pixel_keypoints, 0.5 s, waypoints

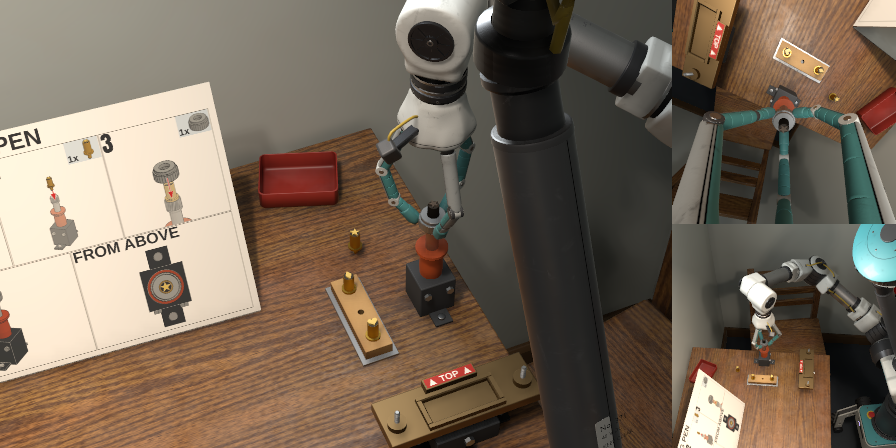R 114 -7 1327, 3 67 74, -31 -70 65, 28, tips 0 -21 199, 17 11 199, -18 11 199. Base. Camera 1134, -4 -67 -74

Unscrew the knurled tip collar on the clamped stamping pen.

R598379500606498506583480493t500506499i491491496m508497498 B500500500
